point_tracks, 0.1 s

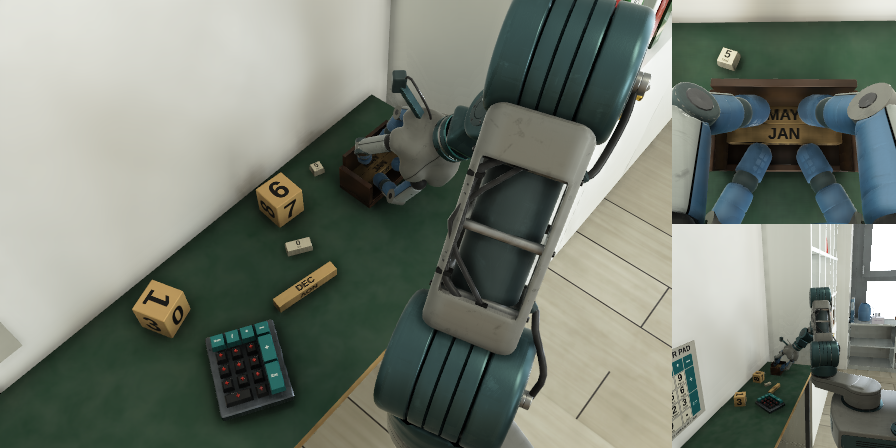R 71 -95 958, -46 7 88, 88 14 45, 37, tips 0 -28 157, 28 0 158, 0 28 157, -28 0 158. Camera 765, -3 -59 -81
0: (430.9, 144.1, 0.852)
1: (366.3, 155.3, 0.945)
2: (398.8, 162.2, 0.971)
3: (0.000, -0.028, 0.157)
4: (0.028, 0.000, 0.158)
5: (0.000, 0.028, 0.157)
6: (-0.028, 0.000, 0.158)

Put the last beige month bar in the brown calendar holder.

0: (433.9, 143.7, 0.847)
1: (365.1, 154.2, 0.938)
2: (404.6, 162.6, 0.969)
3: (0.000, -0.037, 0.157)
4: (0.037, 0.000, 0.158)
5: (0.000, 0.037, 0.157)
6: (-0.037, 0.000, 0.158)
